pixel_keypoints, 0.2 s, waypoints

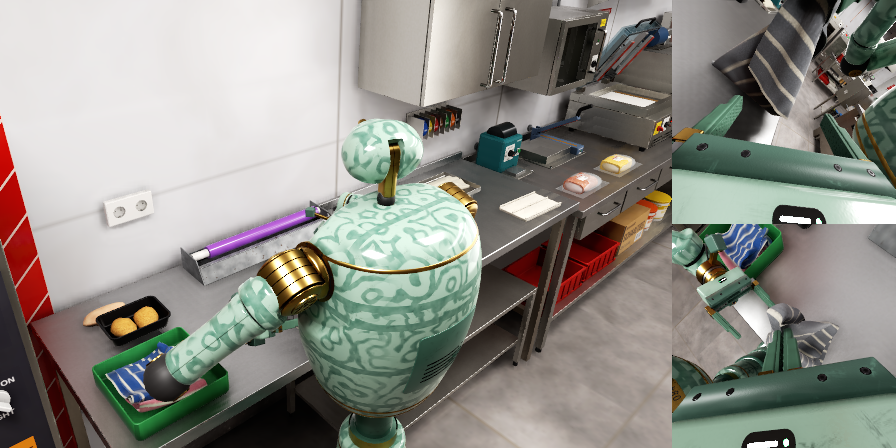R -80 115 1558, -59 76 26, -19 -44 88, 2. L -145 267 1533, 70 -5 71, 71 -8 -70, 110. Base. Camera 1105, 3 -88 -48

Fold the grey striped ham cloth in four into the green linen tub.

R493510496469561505468557500 L409654501460645501430640501
